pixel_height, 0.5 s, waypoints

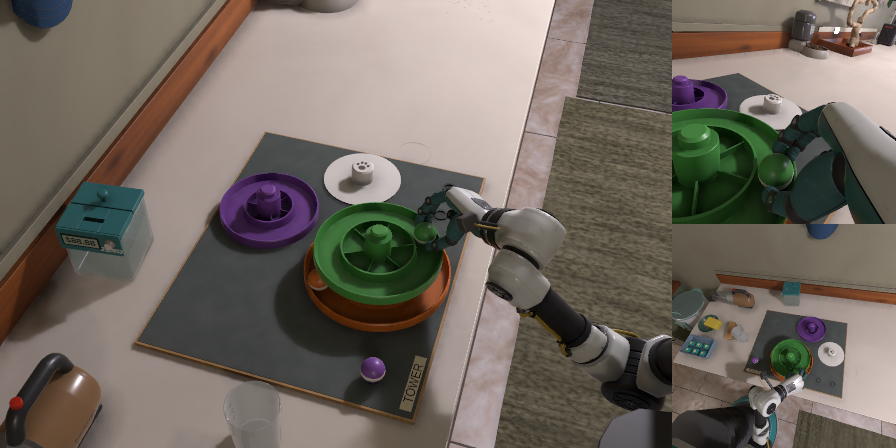R 152 948 911, -54 82 18, -12 -29 95, 33, tips 15 21 124, 24 69 125, 7 69 125, -10 42 56, -22 42 51. Base. Camera 1035, 0 72 70, 100 0 0

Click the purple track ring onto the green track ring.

R428229087500500500513t500495500i500508500m500509500r500498506l500498504 B500500500
